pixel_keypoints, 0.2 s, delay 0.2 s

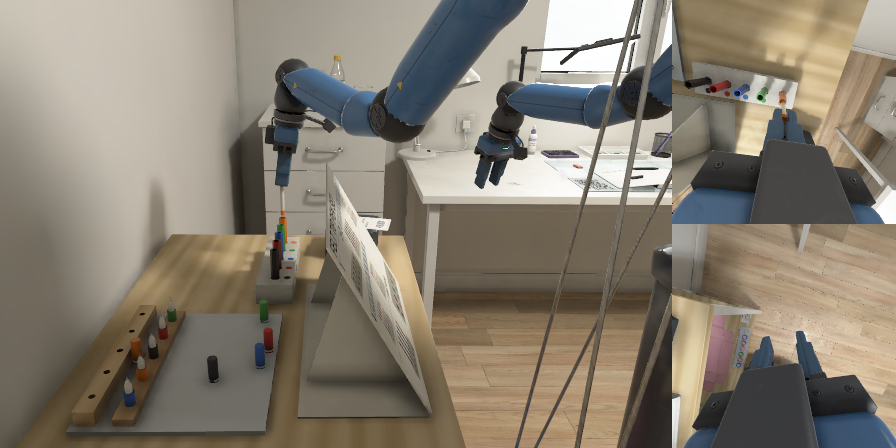R 375 -108 1405, -10 78 62, 90 -19 39, 34. L -119 -99 1256, -14 93 35, 0 -35 94, 8. Base. Camera 1345, 1 -94 -35

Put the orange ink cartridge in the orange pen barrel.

R663371500 L452374509446449506446454512 B500500500
